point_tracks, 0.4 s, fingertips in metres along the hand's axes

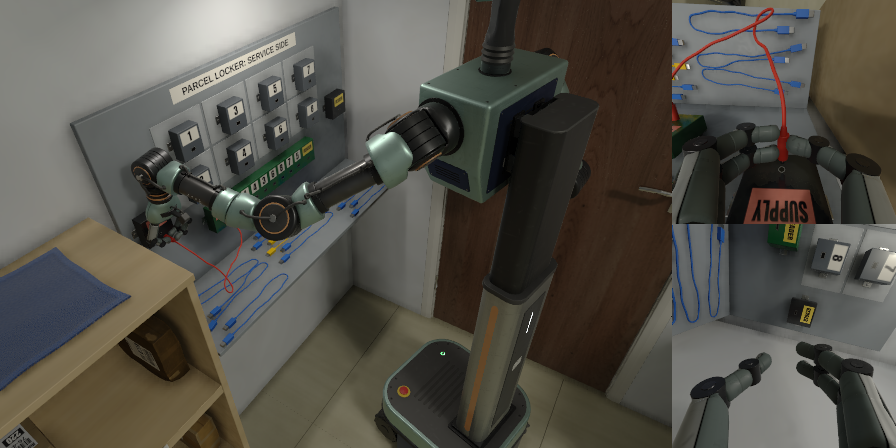R 242 -338 1626, -72 -28 63, -32 -67 -67, 26, tips 0 -22 145, 12 21 147, -12 21 147. L -427 42 1221, -7 72 69, -57 54 -62, 5, tips 0 11 130, 12 -12 129, -12 -12 131. Base. Camera 1849, -5 -78 -62
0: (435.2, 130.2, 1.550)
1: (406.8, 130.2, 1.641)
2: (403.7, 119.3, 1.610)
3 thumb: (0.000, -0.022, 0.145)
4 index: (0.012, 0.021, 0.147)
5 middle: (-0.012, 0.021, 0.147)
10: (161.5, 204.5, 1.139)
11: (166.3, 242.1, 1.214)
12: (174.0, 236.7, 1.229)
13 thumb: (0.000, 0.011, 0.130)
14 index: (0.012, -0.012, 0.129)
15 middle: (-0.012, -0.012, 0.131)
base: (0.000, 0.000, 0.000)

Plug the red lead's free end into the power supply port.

0: (435.3, 130.2, 1.549)
1: (406.9, 130.3, 1.640)
2: (403.9, 119.3, 1.609)
3 thumb: (0.000, -0.023, 0.145)
10: (158.8, 202.3, 1.145)
11: (164.6, 239.4, 1.220)
12: (170.7, 235.2, 1.233)
13 thumb: (0.000, -0.009, 0.114)
14 index: (0.012, 0.003, 0.120)
15 middle: (-0.012, 0.006, 0.120)
